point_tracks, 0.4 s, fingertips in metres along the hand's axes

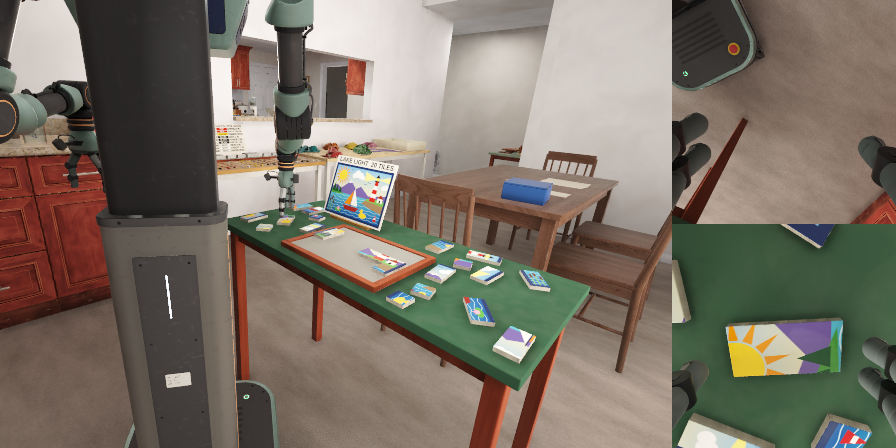R -189 -58 1313, -5 95 32, 10 -31 94, 106, tips 0 -62 146, 12 61 146, -12 61 147. L -676 -108 965, -5 95 32, -97 -12 22, 103, tips 0 61 145, 12 -59 147, -12 -59 147. Base. Camera 422, 5 -95 -32
0: (285.0, 176.1, 1.275)
1: (280.8, 212.4, 1.254)
2: (288.8, 203.4, 1.373)
3 thumb: (0.000, -0.062, 0.146)
4 index: (0.012, 0.061, 0.146)
5 middle: (-0.012, 0.061, 0.147)
10: (83.2, 139.6, 0.927)
11: (73.2, 181.7, 0.979)
12: (109.3, 186.2, 0.952)
13 thumb: (0.000, 0.061, 0.145)
14 index: (0.012, -0.059, 0.147)
15 middle: (-0.012, -0.059, 0.147)
base: (0.000, 0.000, 0.000)

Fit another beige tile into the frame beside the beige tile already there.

0: (285.3, 177.8, 1.278)
1: (281.1, 213.9, 1.257)
2: (288.9, 204.9, 1.374)
3 thumb: (0.000, -0.059, 0.146)
4 index: (0.012, 0.059, 0.146)
5 middle: (-0.012, 0.059, 0.147)
10: (83.2, 139.6, 0.927)
11: (73.1, 181.7, 0.979)
12: (109.4, 186.2, 0.951)
14 index: (0.012, -0.060, 0.147)
15 middle: (-0.012, -0.060, 0.147)
